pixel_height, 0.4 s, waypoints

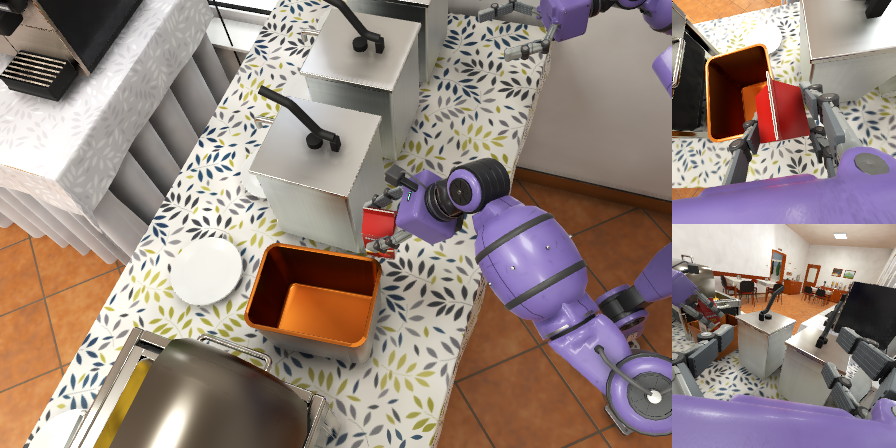R 174 813 822, -97 7 -21, -21 5 98, 128. L -47 925 486, -60 78 17, 27 0 96, 56. Camera 1194, -12 87 47, 99 14 0

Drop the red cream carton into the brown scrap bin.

R490029381 L313274261500497501495
